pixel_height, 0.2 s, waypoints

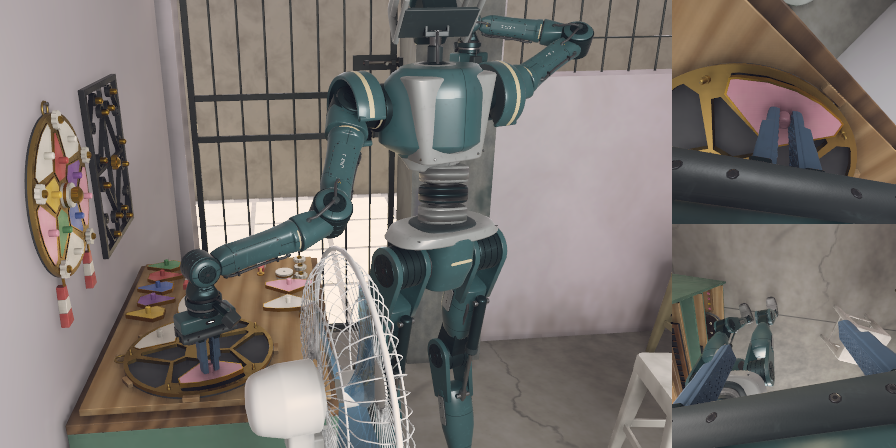R 397 298 1963, 0 100 0, 89 0 45, 110. L -259 691 1082, 0 100 0, -83 0 -56, 12. Base. Camera 753, 0 34 94, 100 1 0

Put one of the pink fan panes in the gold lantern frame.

R466092455 L210365057502501494489 B500500500
